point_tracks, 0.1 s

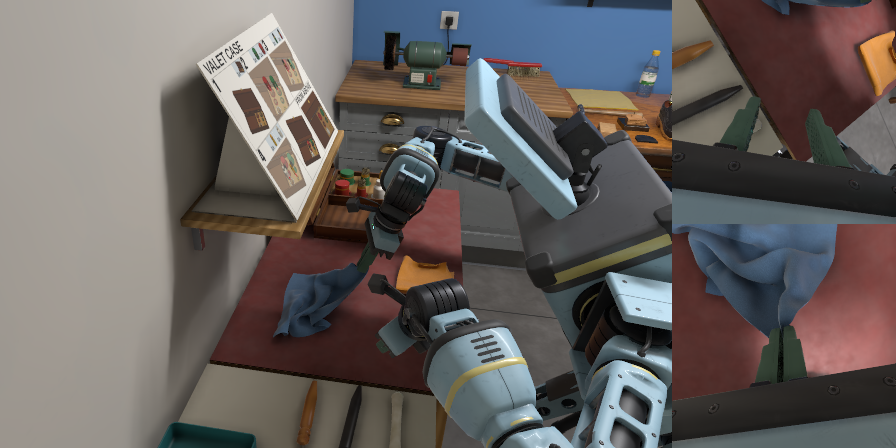R 61 93 1221, -39 76 52, -8 -60 80, 2. L 105 197 956, -18 39 90, 78 -51 37, 50. Base. Camera 818, 2 -85 -52
0: (385.4, 224.1, 1.159)
1: (362.5, 267.6, 1.213)
2: (361.3, 261.1, 1.230)
10: (416.3, 319.5, 0.847)
11: (409.3, 323.5, 0.969)
12: (379.8, 346.8, 0.942)
base: (0.000, 0.000, 0.000)

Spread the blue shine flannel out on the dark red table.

0: (393.7, 206.2, 1.123)
1: (374.6, 253.2, 1.180)
2: (373.4, 247.4, 1.196)
10: (414.6, 318.8, 0.865)
11: (412.0, 314.6, 0.988)
12: (378.8, 332.4, 0.972)
